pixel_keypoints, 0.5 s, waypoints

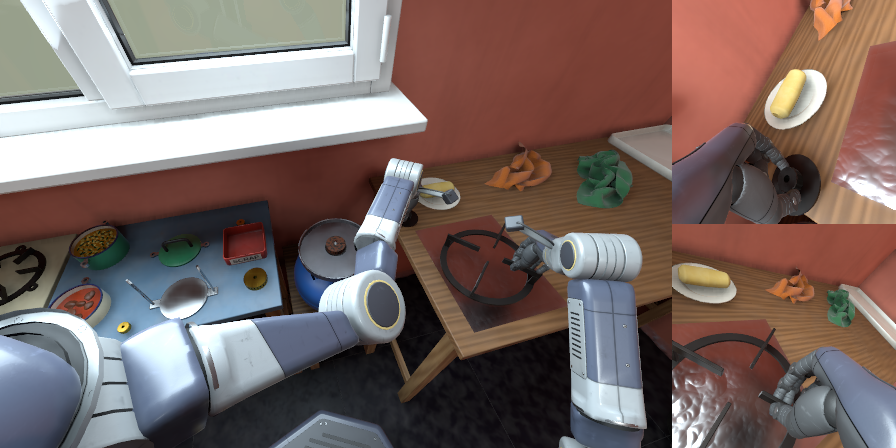R 402 90 617, -8 59 80, 59 -62 52, 0, tips 18 40 124, 21 54 122, 8 55 119, -12 60 122, -23 45 102. L 199 -31 788, 0 66 75, -43 68 -60, 13, tips 15 -28 124, 15 -67 125, 6 -45 63, -10 -42 56, -22 -42 51. Base. Head 13 49. Camera 637, 0 -66 -75

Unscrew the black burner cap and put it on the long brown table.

R718513498678564499680554499t505532483i499484492m496487492r500500500l500501501 L579443528569493531572486520t502484496i502515495m500500500r500500500l500500500
